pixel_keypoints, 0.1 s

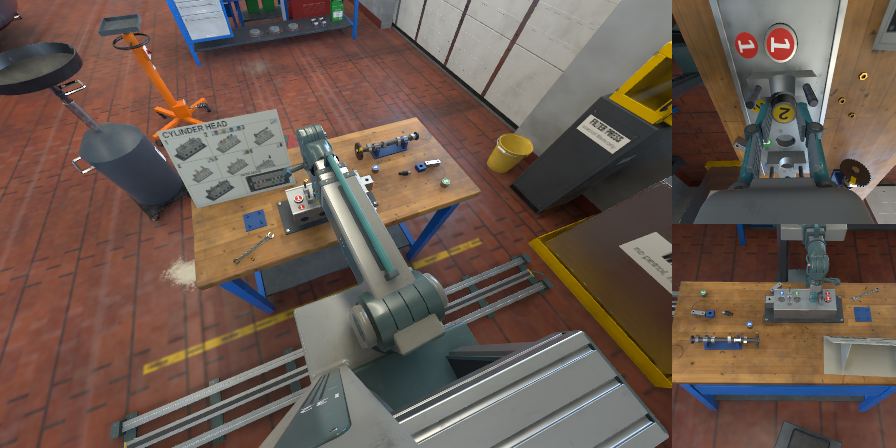R -71 -128 836, 0 50 86, -35 -81 47, 31. Base. Head -20 60. Camera 777, 0 -50 -87

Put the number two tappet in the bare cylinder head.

R477415508482455511479443504
